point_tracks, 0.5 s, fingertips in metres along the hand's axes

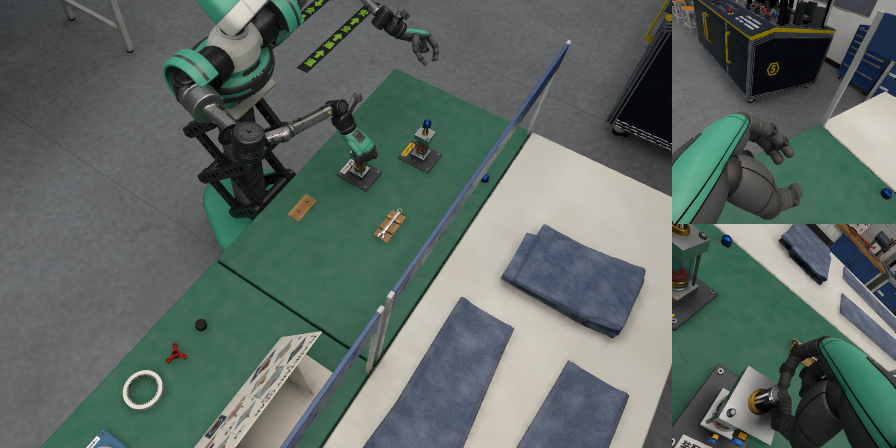R 92 -223 1875, -2 54 84, 82 49 -30, 0, tips 17 36 105, 22 54 107, 7 45 63, -10 43 56, -22 42 51. L 331 -585 1942, 41 88 23, -82 47 -33, 30, tips 15 -24 124, 24 -69 125, 6 -70 125, -10 -40 66, -21 -40 59. Base. Camera 1574, 2 -55 -84
0: (363.8, 134.3, 1.775)
1: (359.3, 156.7, 1.878)
2: (364.1, 159.3, 1.872)
3 thumb: (0.017, 0.036, 0.105)
4 index: (0.022, 0.054, 0.107)
5 middle: (0.007, 0.045, 0.063)
6 ring: (-0.010, 0.043, 0.056)
7 little: (-0.022, 0.042, 0.051)
10: (415.5, 25.9, 1.914)
11: (422.9, 61.1, 1.934)
12: (433.7, 55.8, 1.951)
13 thumb: (0.015, -0.024, 0.124)
14 index: (0.024, -0.069, 0.125)
15 middle: (0.006, -0.070, 0.125)
16 ring: (-0.010, -0.040, 0.066)
17 little: (-0.021, -0.040, 0.059)
base: (0.000, 0.000, 0.000)

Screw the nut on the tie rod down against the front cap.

0: (363.6, 134.4, 1.775)
1: (359.3, 156.6, 1.879)
2: (363.5, 159.9, 1.872)
3 thumb: (0.019, 0.046, 0.100)
4 index: (0.021, 0.046, 0.102)
7 little: (-0.021, 0.042, 0.051)
10: (415.5, 26.0, 1.914)
11: (422.9, 61.2, 1.934)
12: (433.7, 55.9, 1.951)
13 thumb: (0.014, -0.025, 0.124)
